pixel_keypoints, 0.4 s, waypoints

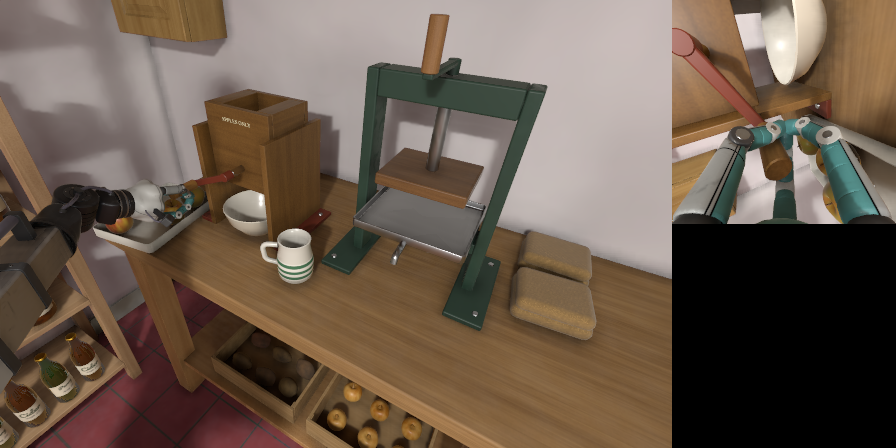R -367 -68 848, 49 -16 85, -70 51 50, 0, tips 0 -4 145, 6 5 146, -5 5 145. Camera 562, 3 -82 -57

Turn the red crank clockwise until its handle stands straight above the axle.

R296454491350433471340444499t500525482i470482471m530481471
